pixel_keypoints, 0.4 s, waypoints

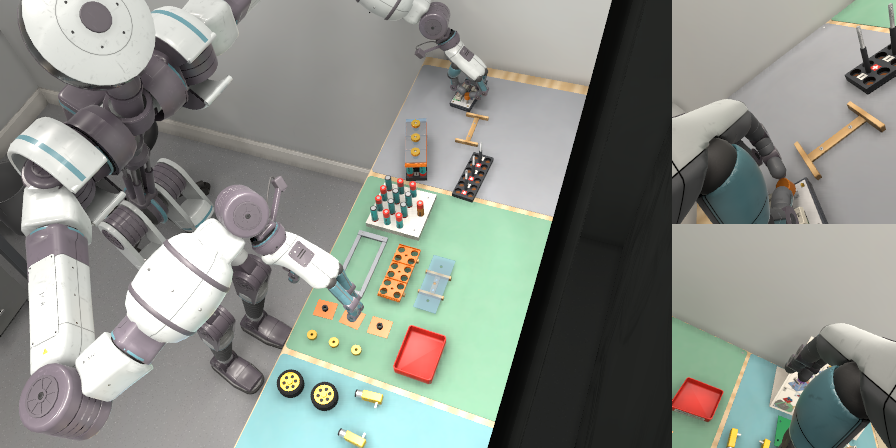R -23 131 1322, 14 56 81, 83 38 -40, 119, tips 21 -14 152, 30 130 154, 6 130 155. L 393 -385 2048, 13 57 81, -85 -35 38, 2, tips 24 -42 134, 27 -74 136, 9 -55 79. Base. Camera 1558, -14 -56 -82

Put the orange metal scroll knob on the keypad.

R477551500458578500517623500i500500500m500500500 L631265504629309503632311505t501492497i501507497m500500500 B500501500
